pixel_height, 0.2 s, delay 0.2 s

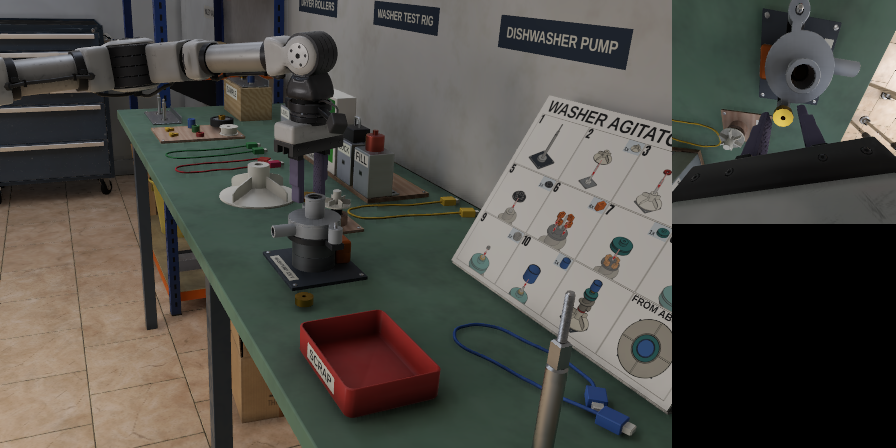R -33 338 1038, 1 100 1, -71 1 -70, 37. Camera 448, 1 35 94, 100 -4 0

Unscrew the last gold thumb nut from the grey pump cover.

R307191109501604501500
